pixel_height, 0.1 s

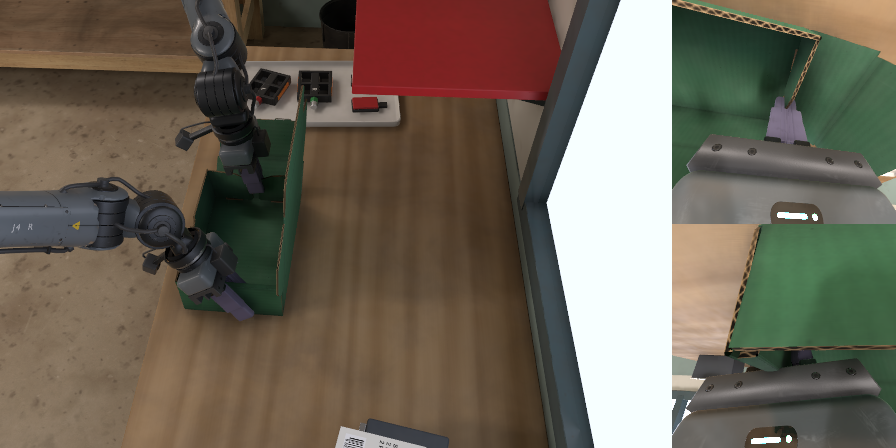R -145 912 584, 53 84 -15, 7 13 99, 20. L -142 886 821, 17 98 -2, 7 1 100, 3. Base. Camera 937, 0 77 64, 100 0 0

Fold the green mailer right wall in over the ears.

R245306020499500495506 L253180054500501500522 B500500500
